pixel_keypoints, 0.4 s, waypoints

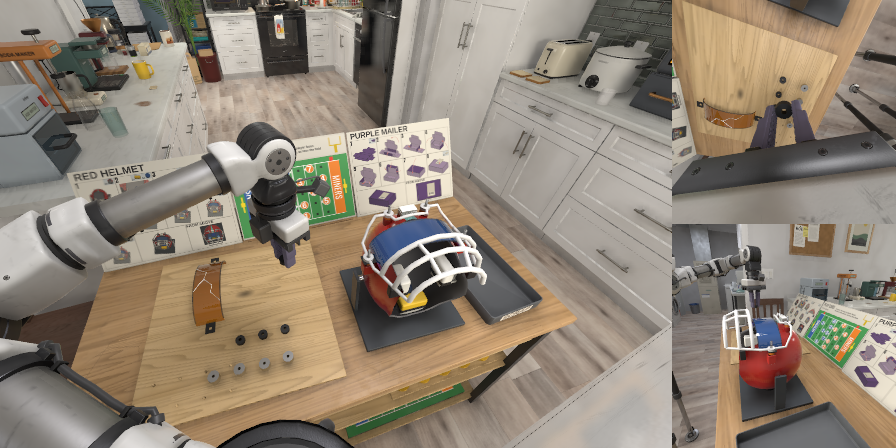R -99 62 547, -1 73 68, 70 49 -52, 22. Base. Head -25 43. Camera 701, 0 -73 -68

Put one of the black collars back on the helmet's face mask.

R516408455511488454517498470 B500500500 E499500
